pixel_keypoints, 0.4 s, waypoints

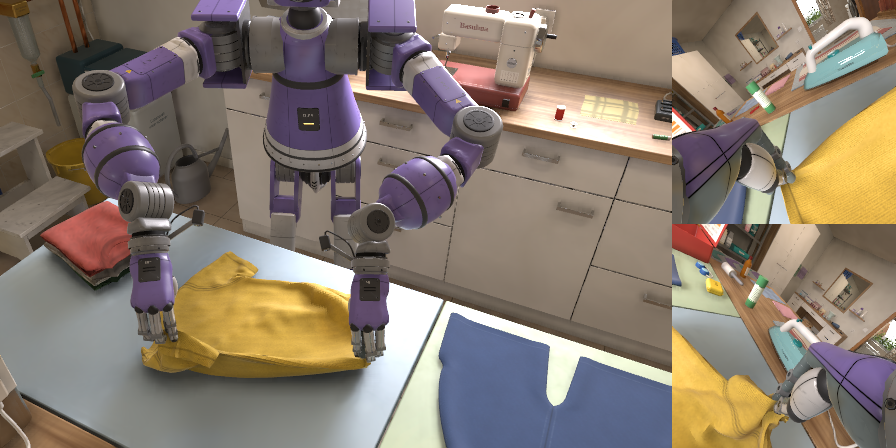R -278 183 947, 1 87 49, 18 48 -86, 0, tips 15 41 124, 22 50 125, 4 49 125, -13 47 121. L 43 222 989, 1 89 46, 3 -46 89, 0, tips 12 -50 122, 21 -45 124, 1 -52 126, -13 -47 122. Base. Camera 850, 0 -79 -61

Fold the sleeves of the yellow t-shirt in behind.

R331560553341642548340652549t506537479i496476487m501489494r500500500 L525594525524678516524688516t508470482i498518490m505514493 B500500500
